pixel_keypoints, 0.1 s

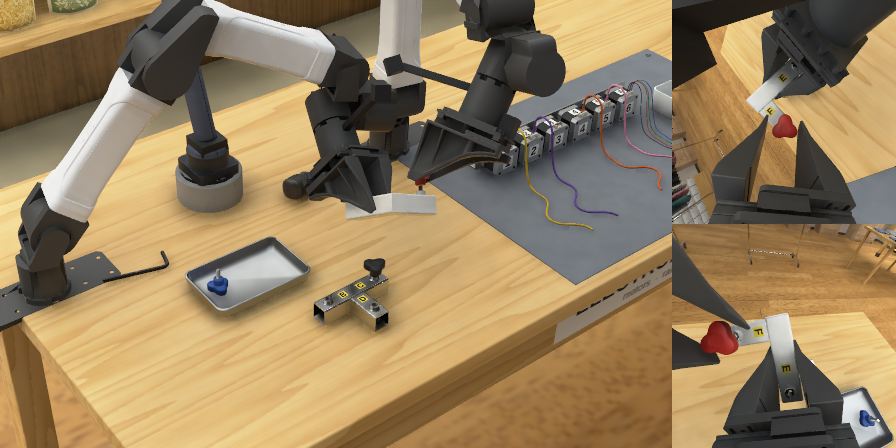R 56 -26 1442, 25 88 -41, -82 -3 -58, 25. L 108 -66 1449, -40 91 8, 32 6 95, 40. Camera 986, 2 -80 -60

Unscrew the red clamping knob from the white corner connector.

R518352500553470498531468502 L611292486596425497567421506
